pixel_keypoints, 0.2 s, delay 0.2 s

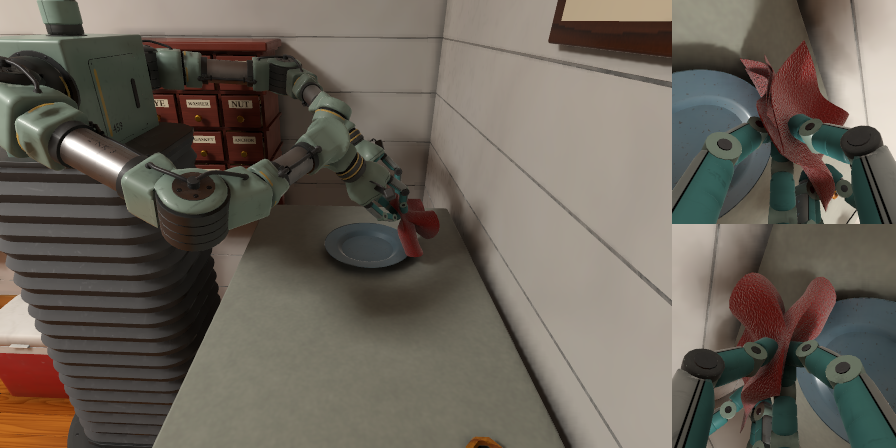R 133 -27 843, 64 52 57, -77 49 41, 0, tips 0 -13 147, 5 2 147, -5 4 147. L 136 -66 918, 61 78 8, 78 -58 -23, 1, tips 0 12 147, 5 -4 148, -4 -4 148. Camera 500, 1 -88 -47

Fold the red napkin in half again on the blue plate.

R506447515548486508526503524t500528482i467481468m534480468 L506411514545461510525481520t500471481i465520467m533521467
